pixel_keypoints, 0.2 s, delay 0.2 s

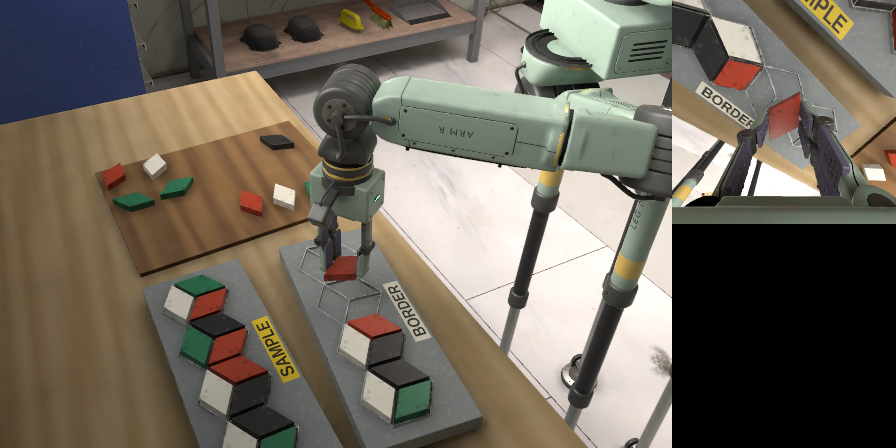R 15 48 917, 0 78 63, -88 -30 37, 37. Camera 712, 0 -78 -63

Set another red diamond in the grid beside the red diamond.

R527487484533590495519587476
